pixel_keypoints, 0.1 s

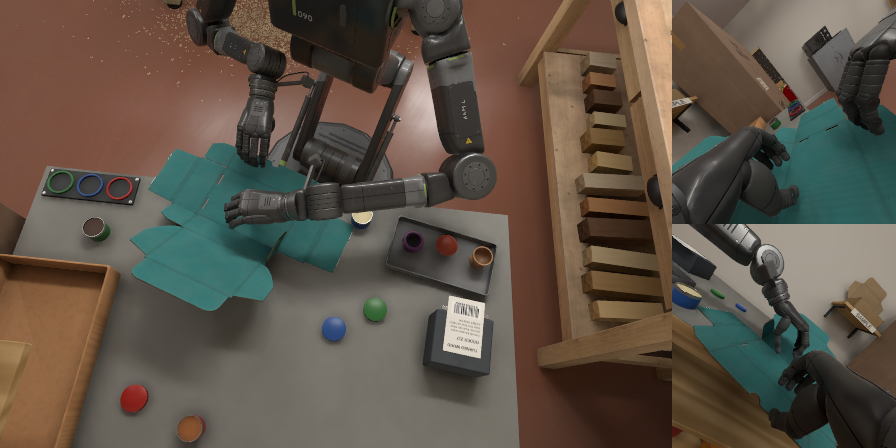R -178 -163 1115, -10 75 65, -10 64 -76, 34, tips 15 22 124, 21 71 125, 4 71 125, -12 72 122, -27 74 109. L -204 -24 1044, -46 31 83, 89 24 40, 35, tips 15 -22 124, 21 -72 125, 4 -72 125, -12 -73 121, -27 -75 109. Base. Camera 1009, 4 -38 -92

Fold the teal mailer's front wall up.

R429334512431391513425410509t500499500i500500500m500500500r500500500l500500500 L428455512424487512397477510t500500500i500500500m500500500r500500500l500500500
